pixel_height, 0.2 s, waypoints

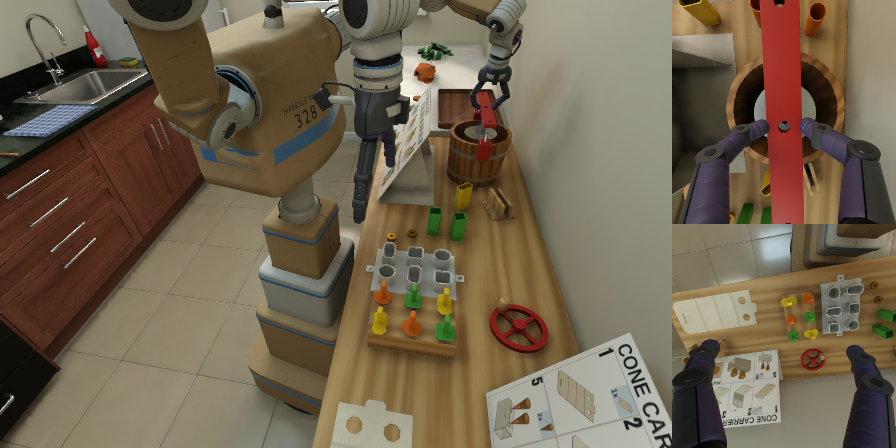R 41 306 448, 0 100 0, 39 0 92, 126, tips 0 -74 146, 0 74 147. L 459 498 1138, 5 97 24, 98 0 -21, 29, tips 0 24 145, 0 -22 145. Base. Camera 760, -4 65 76, 100 6 0

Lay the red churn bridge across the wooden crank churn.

R376183453500500500500i500500500 L485108252500500499485t500477491i500535483 B500500500
